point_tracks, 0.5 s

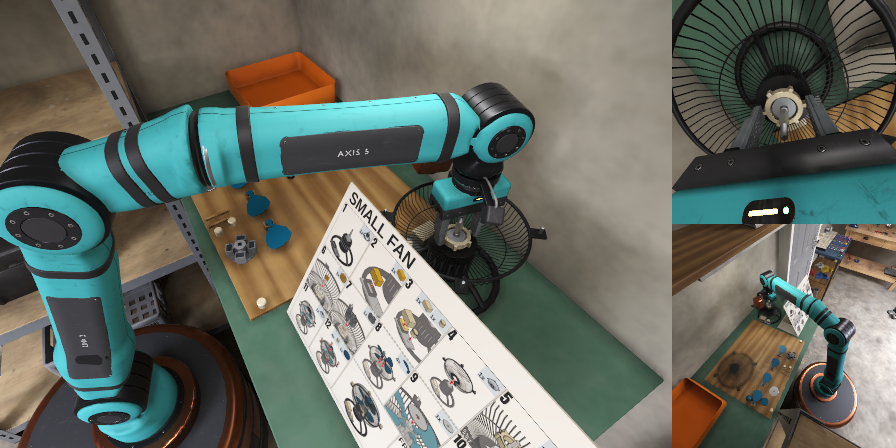R 217 16 652, 5 67 74, -96 23 -15, 58. Base. Camera 637, -5 -67 -74
0: (471.6, 181.2, 0.563)
1: (475.8, 226.8, 0.658)
2: (436.1, 237.0, 0.646)
base: (0.000, 0.000, 0.000)

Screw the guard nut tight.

0: (471.9, 181.4, 0.564)
1: (470.6, 244.2, 0.633)
2: (443.2, 220.2, 0.673)
